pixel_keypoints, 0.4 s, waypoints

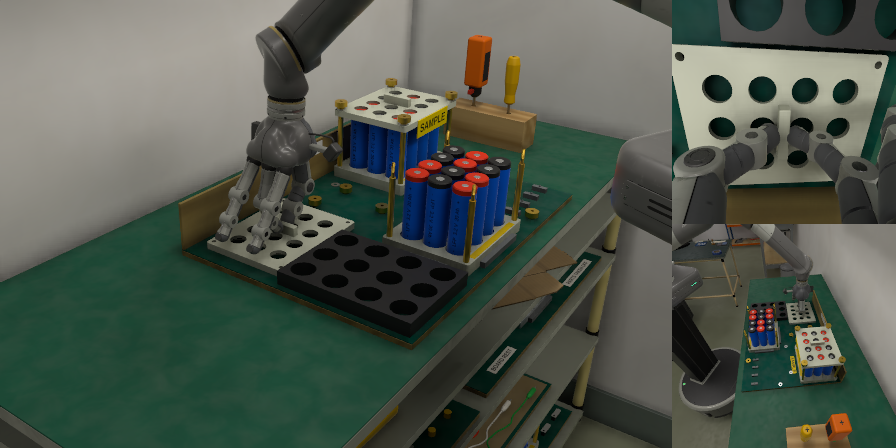R -89 -8 1276, -6 91 41, -58 30 -76, 4, tips 0 -15 175, 30 105 172, 0 12 178, -30 109 170. Base. Camera 623, 2 -89 -45

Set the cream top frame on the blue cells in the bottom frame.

R448345481449449481442454483t500526487i500503498m500460476r500491505 B500500500
